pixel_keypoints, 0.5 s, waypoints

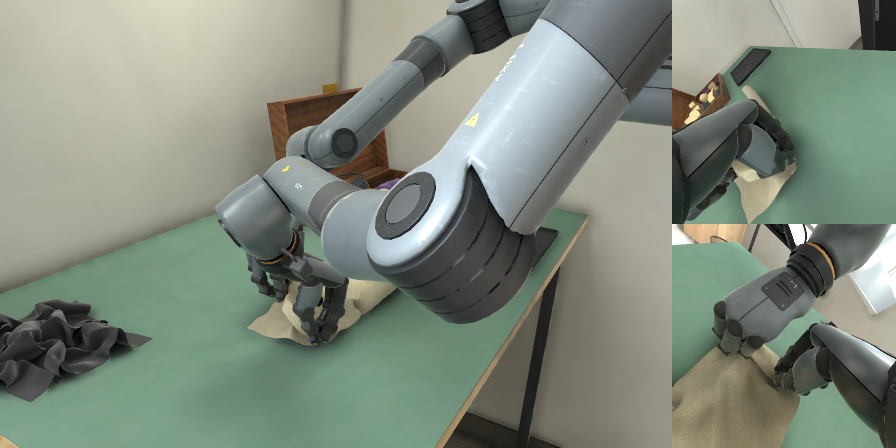R -86 98 877, -4 94 35, -56 27 -79, 0, tips 16 37 124, 24 50 125, 6 50 125, -14 43 56. L -22 154 827, -3 94 34, -71 21 -67, 0, tips 17 -35 122, 24 -50 123, 6 -46 123, -13 -40 59. Base. Camera 1224, 4 -94 -34

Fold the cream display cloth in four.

R443484500t505532485i499483492m500486491r500500500 L487544502479663502490656502t503473490i499514495m500513493r500498497 B500500500
